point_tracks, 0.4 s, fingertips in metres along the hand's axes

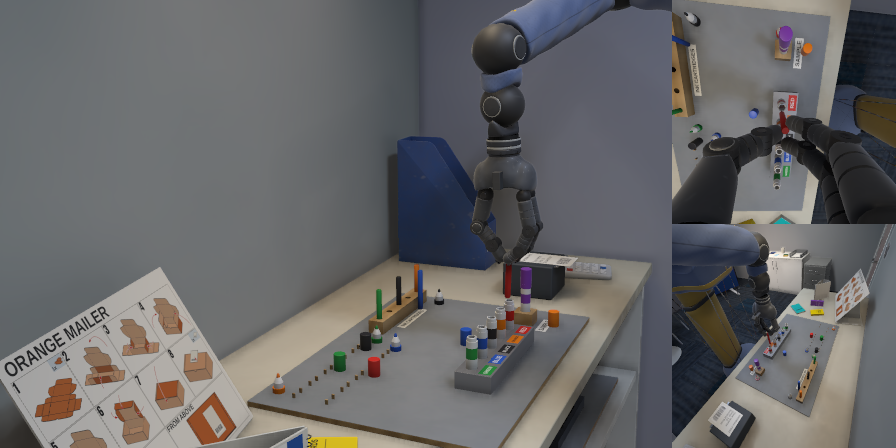R 308 50 1567, 7 98 20, 88 3 -47, 0, tips 0 -12 176, 15 11 179, -15 7 176. Base. Camera 603, -3 -97 -23
0: (504.2, 185.2, 1.542)
1: (501.0, 250.7, 1.571)
2: (511.9, 251.2, 1.562)
3 thumb: (0.000, -0.012, 0.176)
4 index: (0.015, 0.011, 0.179)
5 middle: (-0.015, 0.007, 0.176)
base: (0.000, 0.000, 0.000)

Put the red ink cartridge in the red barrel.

0: (505.4, 187.5, 1.551)
1: (502.8, 252.5, 1.580)
2: (513.6, 253.0, 1.571)
3 thumb: (0.000, -0.008, 0.174)
4 index: (0.015, 0.004, 0.176)
5 middle: (-0.015, 0.006, 0.177)
